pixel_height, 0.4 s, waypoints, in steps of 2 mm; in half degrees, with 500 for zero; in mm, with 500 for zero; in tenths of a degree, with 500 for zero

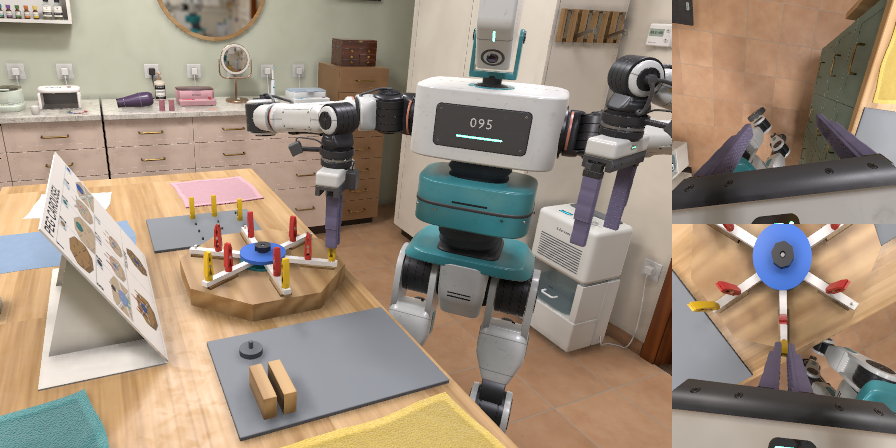R 14 457 1013, 0 100 0, 27 0 96, 11. L 469 335 833, 0 100 -1, -76 0 -65, 115. Base. Camera 1442, 2 38 92, 100 -5 0

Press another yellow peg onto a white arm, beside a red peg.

R331245485500481500489 L595229554500500500500 B500500500
